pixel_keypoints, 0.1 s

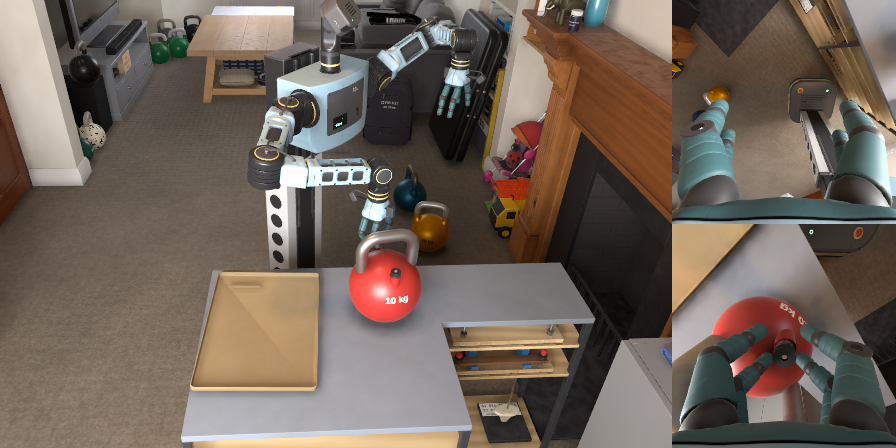R 113 40 1652, -2 83 56, 57 -45 69, 33, tips 19 -25 131, 19 25 131, -19 21 132, -19 -20 132. L 394 -391 1906, -2 83 56, -60 44 -67, 112, tips 19 66 131, 19 -66 131, -19 -66 131, -19 66 131. Base. Camera 1158, 2 -83 -56

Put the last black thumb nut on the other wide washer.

R544469497538527499546517495t500500500i500500500m500499500r500501500 L621272500 B500500500
